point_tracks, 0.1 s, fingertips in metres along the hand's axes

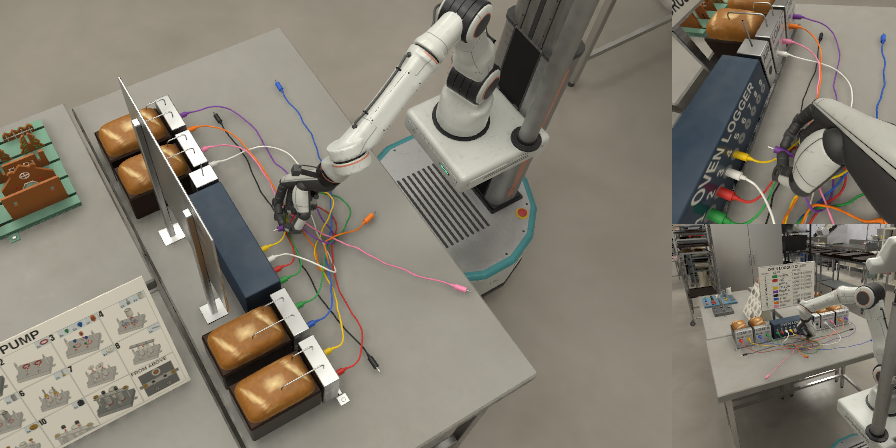R -126 13 1768, -29 89 36, -48 -46 75, 0, tips 26 52 155, 28 79 157, 9 64 89, -15 61 80, -31 60 72. Base. Camera 1583, 4 -51 -86
0: (297.2, 184.3, 1.726)
1: (285.8, 230.4, 1.761)
2: (282.4, 226.6, 1.776)
3 thumb: (0.026, 0.052, 0.155)
4 index: (0.028, 0.079, 0.157)
5 middle: (0.009, 0.064, 0.089)
6 ring: (-0.015, 0.061, 0.080)
7 little: (-0.031, 0.060, 0.072)
base: (0.000, 0.000, 0.000)

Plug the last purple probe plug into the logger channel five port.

0: (296.8, 184.7, 1.725)
1: (285.2, 230.7, 1.760)
2: (281.8, 227.0, 1.775)
3 thumb: (0.027, 0.067, 0.147)
4 index: (0.029, 0.064, 0.149)
5 middle: (0.009, 0.063, 0.090)
6 ring: (-0.015, 0.061, 0.079)
7 little: (-0.031, 0.059, 0.072)
